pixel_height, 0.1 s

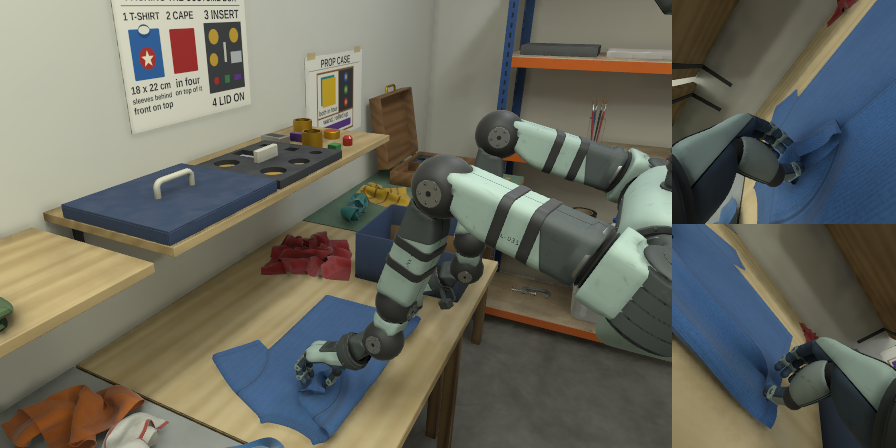R 152 665 1044, -22 97 12, -85 -25 47, 23, tips 13 22 105, 18 57 105, 3 57 105, -11 57 102. L -37 664 810, -22 97 12, 85 26 -46, 23, tips 13 -22 104, 17 -57 105, 3 -57 105, -10 -57 102. Base. Camera 693, 0 39 92, 100 0 0

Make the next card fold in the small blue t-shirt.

R396310027500500500499t500500500i499501500r500500500 L310374030t500500500m500500500 B500500500
